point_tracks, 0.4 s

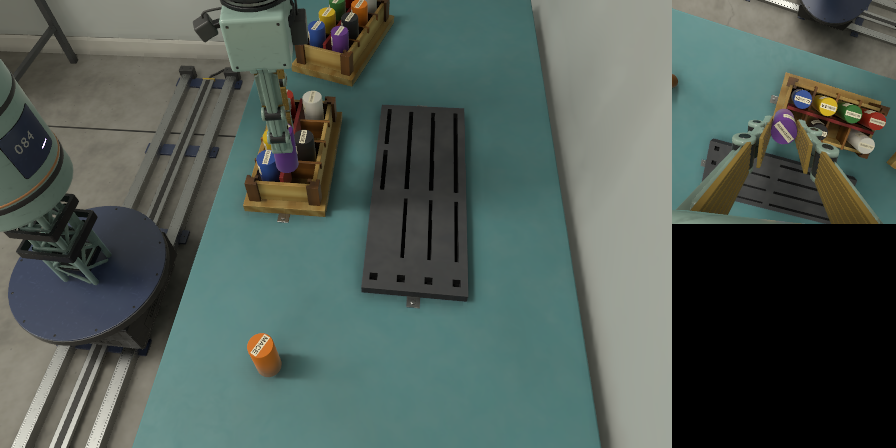R -90 -155 838, 5 58 82, -2 -82 58, 37. Camera 775, -5 -57 -82
0: (268.6, 69.1, 0.740)
1: (279.5, 141.7, 0.821)
2: (280.9, 116.9, 0.854)

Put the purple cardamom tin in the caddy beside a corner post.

0: (274.3, 62.5, 0.745)
1: (289.5, 133.1, 0.829)
2: (281.0, 112.6, 0.858)
